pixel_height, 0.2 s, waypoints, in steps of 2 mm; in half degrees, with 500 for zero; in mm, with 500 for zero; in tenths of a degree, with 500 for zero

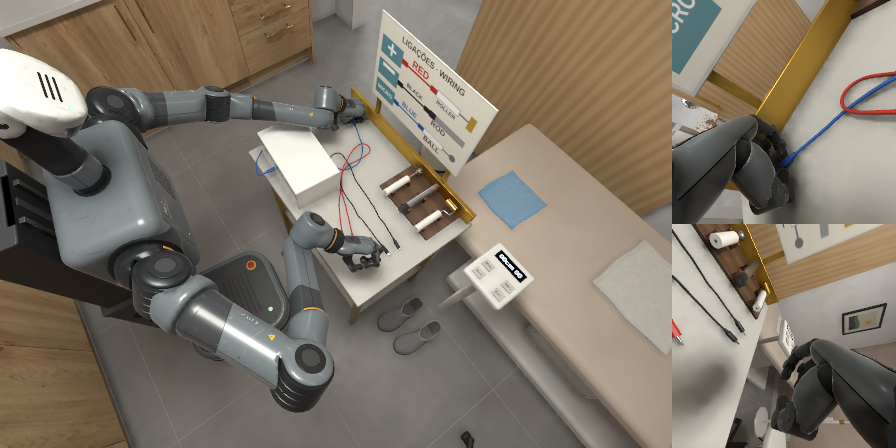R 89 901 262, 30 81 -50, 94 -15 31, 10, tips 17 28 108, 26 65 109, 6 44 75, -13 40 66. L 70 1026 880, 0 97 24, -95 8 -31, 4, tips 16 -31 107, 25 -59 108, 6 -44 75, -13 -40 67. Base. Camera 1827, 0 92 40, 100 0 0

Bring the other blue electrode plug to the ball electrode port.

R367265463499500500501t500500500i500501500m500500499r500501500 L352122397500500500497t501498501i500504501m500500500r500500500 B500500500
